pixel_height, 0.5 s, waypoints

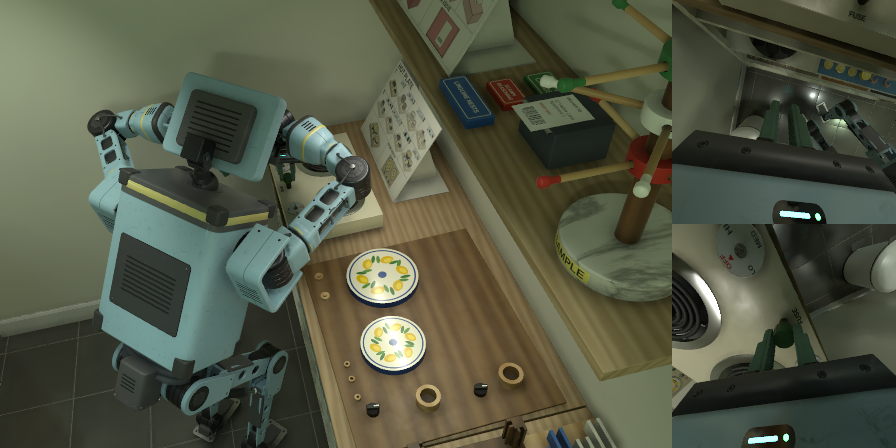R -230 1310 1544, 0 100 1, -100 0 2, 26. L -435 1304 1583, 33 94 8, 25 -1 -97, 14. Base. Camera 1420, -4 70 71, 100 6 0

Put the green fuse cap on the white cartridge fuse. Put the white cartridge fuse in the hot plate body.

R287178100500501500474 L224169116499500500500 B500499500
